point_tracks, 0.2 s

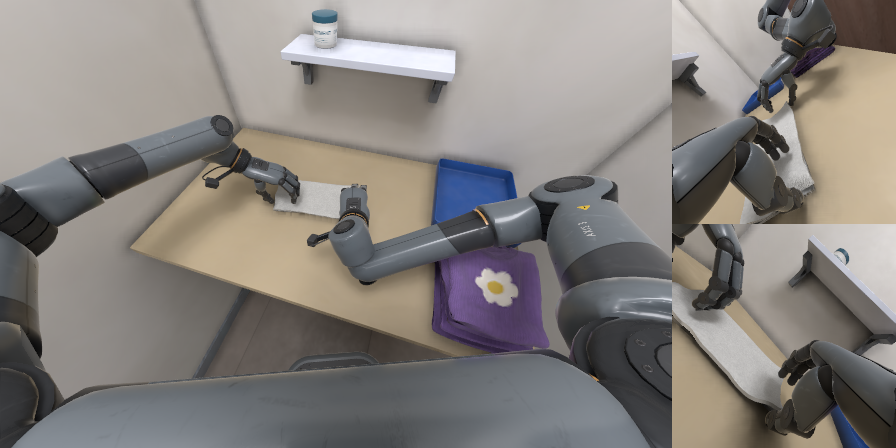R 45 -43 645, 17 14 98, 1 -99 14, 48, tips 17 14 124, 26 79 125, 6 79 125, -15 78 121. L -158 -75 670, 17 57 81, -98 9 15, 52, tips 17 -12 123, 27 -81 124, 6 -81 124, -16 -80 121. Base. Head -4 55. Camera 538, 0 -58 -82
0: (346.0, 197.0, 0.528)
1: (351.1, 219.5, 0.640)
2: (351.1, 196.0, 0.650)
3: (0.017, 0.014, 0.124)
4: (0.026, 0.079, 0.125)
5: (0.006, 0.079, 0.125)
6: (-0.015, 0.078, 0.121)
10: (263.7, 166.3, 0.573)
11: (269.4, 198.9, 0.675)
12: (292.9, 196.2, 0.665)
13: (0.017, -0.012, 0.123)
14: (0.027, -0.081, 0.124)
15: (0.006, -0.081, 0.124)
16: (-0.016, -0.080, 0.121)
base: (0.000, 0.000, 0.000)
head: (-0.070, 0.958)

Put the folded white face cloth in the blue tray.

0: (345.7, 197.1, 0.527)
1: (351.2, 219.4, 0.639)
2: (351.1, 196.1, 0.648)
3: (0.017, 0.015, 0.124)
4: (0.026, 0.079, 0.124)
10: (263.2, 165.8, 0.572)
11: (269.1, 198.6, 0.674)
12: (292.6, 195.9, 0.663)
13: (0.017, -0.012, 0.124)
14: (0.027, -0.082, 0.124)
16: (-0.016, -0.081, 0.121)
